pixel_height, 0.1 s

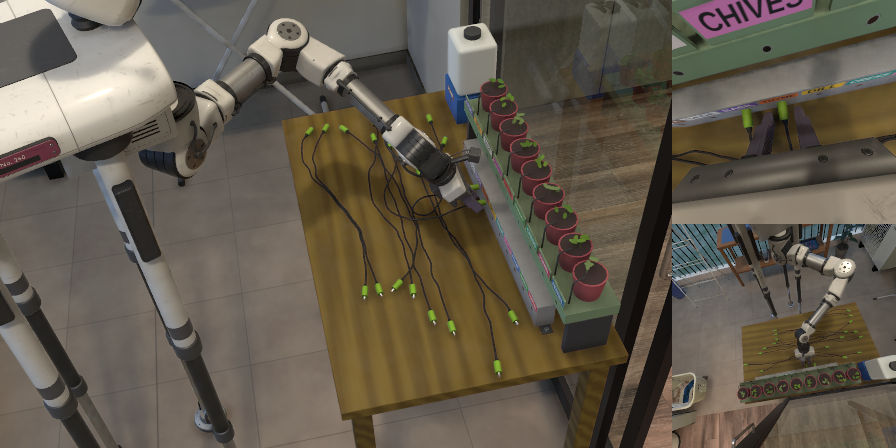R 185 1295 1291, 56 82 9, 17 0 -99, 28. Base. Camera 1335, -7 72 69, 100 10 0

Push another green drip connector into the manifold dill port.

R471198050500501500500
